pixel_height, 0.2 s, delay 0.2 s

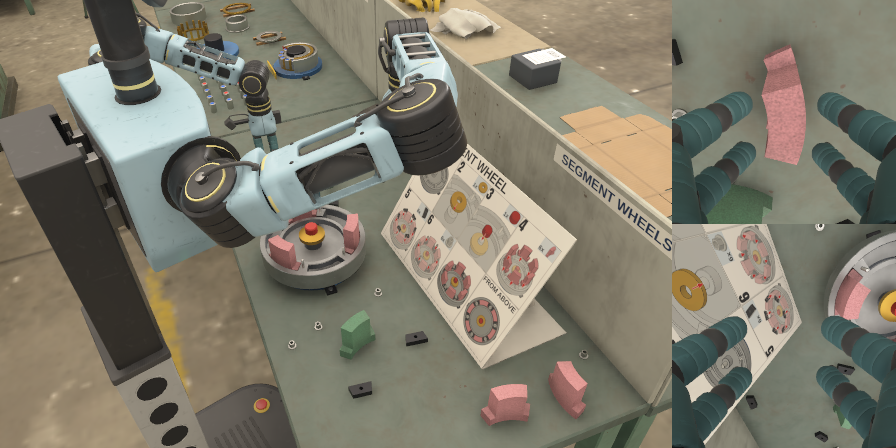R 88 619 915, 0 100 0, -100 0 -5, 44, tips 18 -30 131, 19 30 131, -19 30 131, -19 -30 131. L -239 841 1264, -1 100 0, -25 0 97, 38, tips 19 28 131, 19 -27 131, -19 -27 131, -19 27 131. Base. Camera 919, -5 65 76, 100 7 0

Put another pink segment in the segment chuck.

R404151301500500500501t500500499m500500500 L267159066500500500502t500501500i500499500m500499500r500501500
